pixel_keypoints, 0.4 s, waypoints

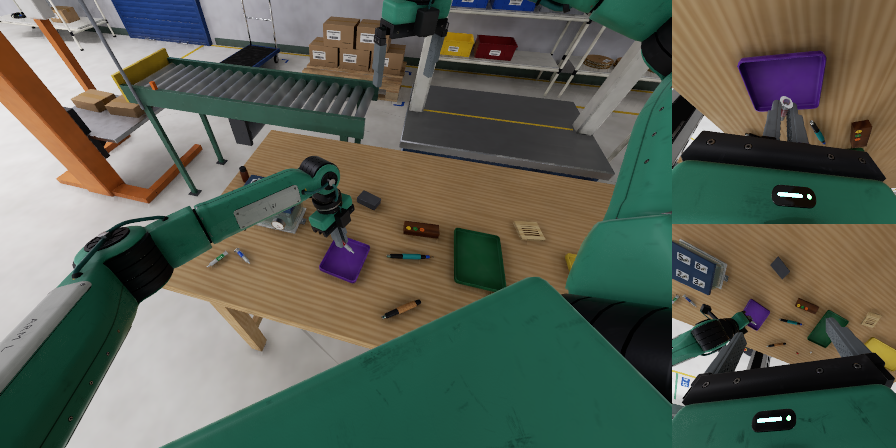R 138 -304 542, 0 63 78, 92 -30 24, 110. L 14 44 711, 24 72 65, 64 -62 46, 9. Camera 662, 0 -63 -78

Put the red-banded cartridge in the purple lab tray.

R580163499538284500593269500 L490487564508533538504541543
